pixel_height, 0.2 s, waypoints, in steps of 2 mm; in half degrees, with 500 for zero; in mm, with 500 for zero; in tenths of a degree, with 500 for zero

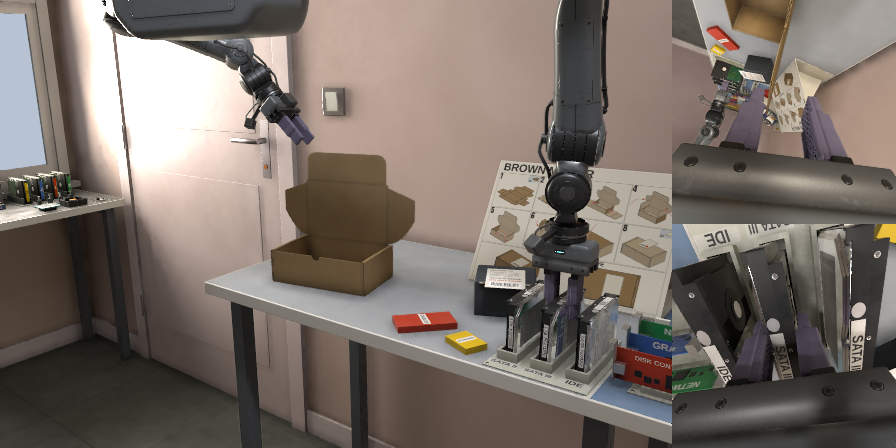R 375 420 1019, 0 100 -1, -75 1 66, 27. L -90 181 1611, 58 70 -41, 49 11 87, 40. Base. Camera 1307, -1 25 97, 100 3 0

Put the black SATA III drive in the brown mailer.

R563286463501501501473 L302137563 B500500500
